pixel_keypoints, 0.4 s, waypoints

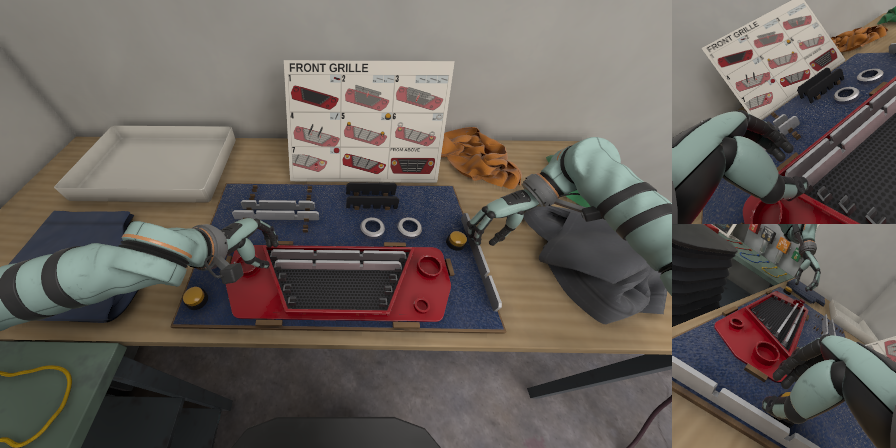R 307 33 560, -13 80 58, -99 -13 -5, 20, tips 12 23 104, 18 56 106, 3 56 106. L -126 54 508, 36 55 75, -17 83 -53, 30, tips 12 -18 104, 18 -61 105, 4 -61 105. Base. Head 0 41. Camera 540, 0 -62 -78

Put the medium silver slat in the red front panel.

R676453522659529520638526518t500500500 L389486500427562497436522503t500500500i500500500m500499500 B500500500
